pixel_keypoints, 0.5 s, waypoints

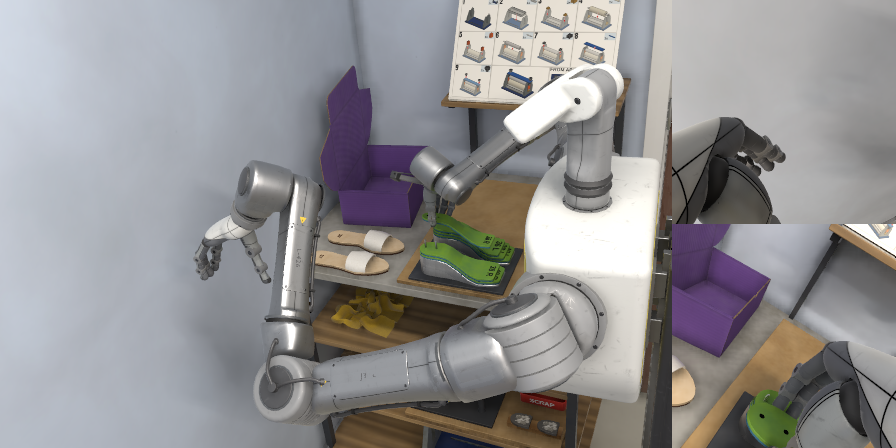R 249 -20 1798, 4 81 58, 42 -54 73, 32, tips 15 27 134, 25 75 135, 7 75 135, -11 74 131. L -184 89 1371, 14 84 52, 91 9 -40, 104, tips 9 10 133, 25 -112 135, 6 -113 135, -11 -113 131. Base. Camera 1119, -14 -84 -52

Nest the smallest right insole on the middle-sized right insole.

R597441488593508491597496485t496515496i499491498m500496499r500500500 L389489500431574500376563500 B500500500
